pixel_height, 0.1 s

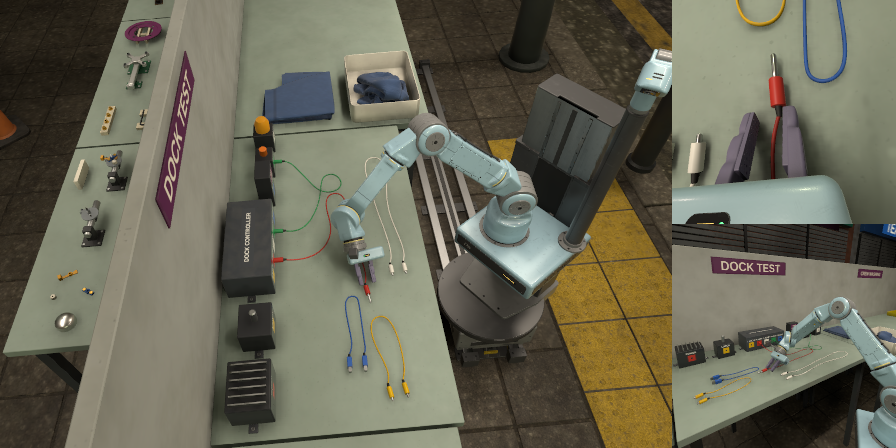R 19 1283 834, 20 59 -78, -97 1 -24, 26. Base. Camera 1297, -4 77 63, 100 5 0

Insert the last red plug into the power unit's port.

R362280014500500500474 B500500500
